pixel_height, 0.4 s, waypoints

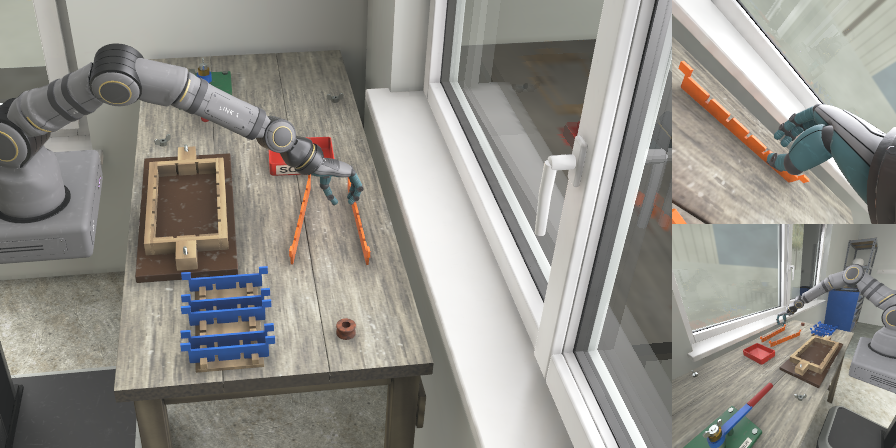R 23 1058 1498, 15 99 2, 98 -15 12, 20, tips 12 23 104, 20 56 105, 5 55 106. Base. Camera 1151, 1 60 80, 100 -1 0

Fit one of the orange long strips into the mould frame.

R357186085499500507501t500500500i500500500m500500500
